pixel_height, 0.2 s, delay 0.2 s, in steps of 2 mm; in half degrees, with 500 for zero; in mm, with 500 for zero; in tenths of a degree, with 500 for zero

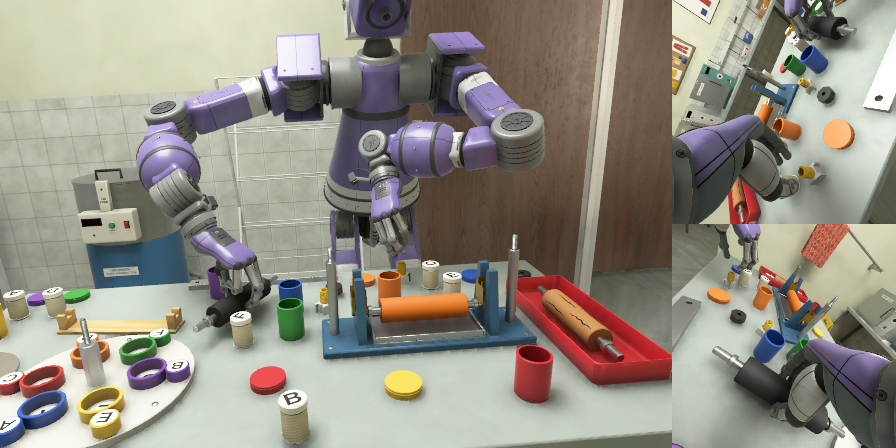R -194 347 749, 0 100 0, 90 0 -44, 32, tips 16 24 124, 23 71 126, 6 71 125, -10 40 60. L 117 308 887, 39 92 -8, 31 -5 95, 28, tips 15 -25 124, 24 -68 125, 6 -68 125, -10 -41 66. Base. Camera 1190, -1 28 96, 100 5 0

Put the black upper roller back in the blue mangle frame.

R259258461500516500485t504538484i498479493m499480492r500501497 L398245441500500500501t500500500i500500500m500500500r500500500 B500500500
